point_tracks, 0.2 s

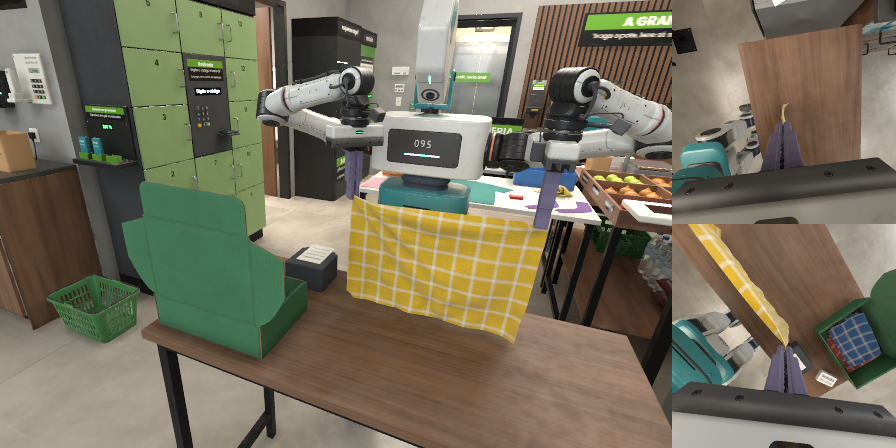R 41 -75 895, -2 93 37, -93 12 -35, 2. L 418 -5 738, -2 93 37, -40 33 -86, 2. Base. Camera 558, 2 -93 -36
0: (353.6, 143.7, 0.851)
1: (355.8, 192.3, 0.899)
2: (347.5, 193.1, 0.891)
10: (554.4, 162.4, 0.694)
11: (540.8, 222.6, 0.729)
12: (539.9, 219.1, 0.747)
base: (0.000, 0.000, 0.000)

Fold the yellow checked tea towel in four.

0: (352.5, 147.8, 0.850)
1: (354.7, 196.4, 0.898)
2: (346.5, 197.2, 0.890)
10: (553.3, 167.5, 0.693)
11: (539.8, 227.4, 0.728)
12: (538.9, 223.9, 0.746)
